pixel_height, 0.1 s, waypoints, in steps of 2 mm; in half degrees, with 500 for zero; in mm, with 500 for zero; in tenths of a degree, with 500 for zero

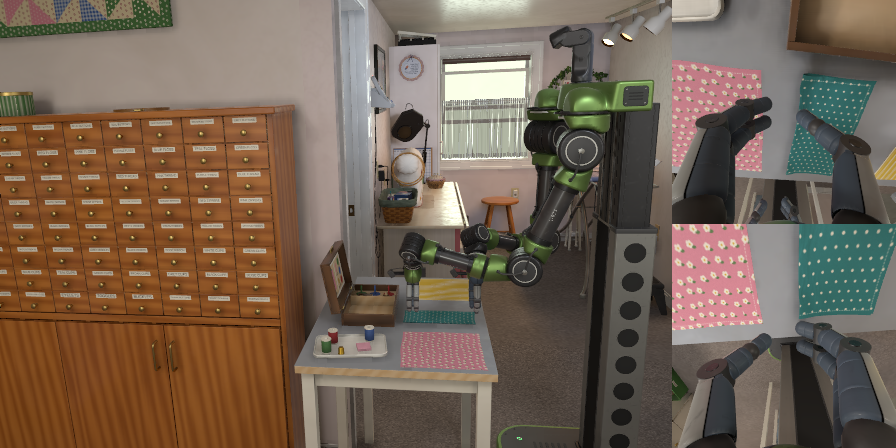R 439 712 1739, 0 100 -1, 16 1 99, 26, tips 0 -22 145, 12 21 147, -12 21 147. L 233 712 1771, -1 100 0, 16 0 99, 26, tips 0 22 145, 12 -21 146, -12 -21 147. Base. Camera 1595, -1 23 97, 100 4 0

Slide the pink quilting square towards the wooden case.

R475306441501500500501t500499500i500500500m500501500 L412304441501500500501t500501500i500499500m500500500 B504557499
